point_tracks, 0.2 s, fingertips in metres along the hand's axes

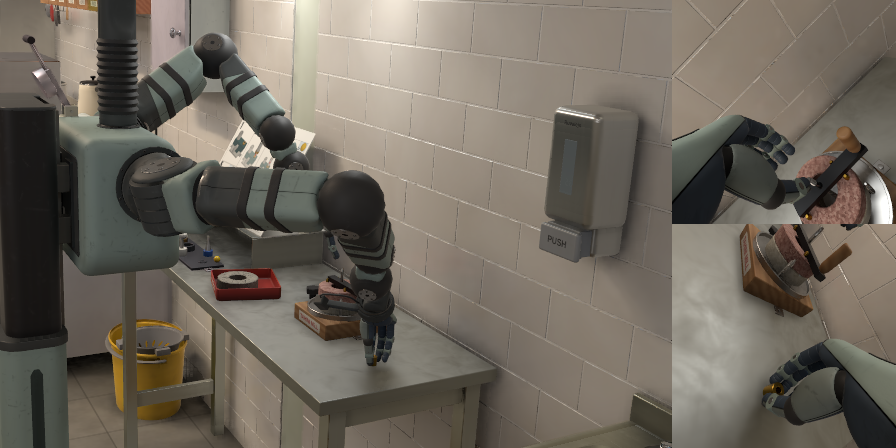R 64 237 1595, -5 97 25, 28 -22 93, 9, tips 13 28 104, 18 50 105, 4 50 105, -10 45 102. L 19 56 1766, 7 99 12, -90 11 -42, 27, tips 12 -19 104, 18 -59 105, 4 -59 105, -11 -60 102. Base. Camera 1394, 5 -97 -25
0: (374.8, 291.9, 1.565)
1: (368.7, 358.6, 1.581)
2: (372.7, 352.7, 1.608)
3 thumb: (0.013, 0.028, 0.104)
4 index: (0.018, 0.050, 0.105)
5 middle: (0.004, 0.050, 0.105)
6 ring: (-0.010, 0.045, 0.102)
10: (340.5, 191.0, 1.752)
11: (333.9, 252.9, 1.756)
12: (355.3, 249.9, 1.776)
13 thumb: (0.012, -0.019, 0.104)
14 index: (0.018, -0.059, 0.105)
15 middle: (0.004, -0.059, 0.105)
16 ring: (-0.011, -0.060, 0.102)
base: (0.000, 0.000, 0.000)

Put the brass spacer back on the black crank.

0: (375.1, 276.5, 1.562)
1: (369.7, 342.6, 1.582)
2: (372.4, 338.8, 1.600)
3 thumb: (0.014, 0.037, 0.101)
4 index: (0.017, 0.044, 0.103)
5 middle: (0.004, 0.046, 0.104)
10: (335.3, 181.2, 1.783)
11: (326.8, 241.6, 1.791)
12: (348.5, 239.3, 1.808)
16 ring: (-0.011, -0.059, 0.102)
